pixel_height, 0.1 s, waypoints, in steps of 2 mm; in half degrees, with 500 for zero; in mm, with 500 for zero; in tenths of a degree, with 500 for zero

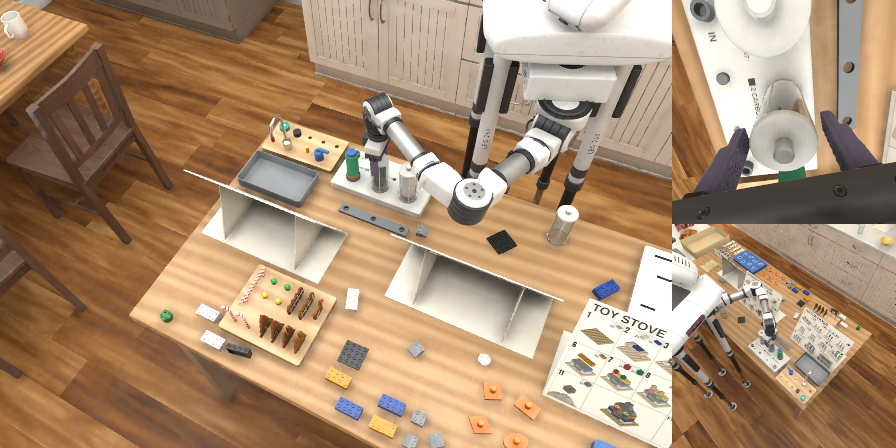R 32 1265 1076, 0 100 -1, -37 -1 -93, 71. Base. Camera 2249, -6 82 56, 100 8 0

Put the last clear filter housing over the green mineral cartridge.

R379153513500500501503 B500500500
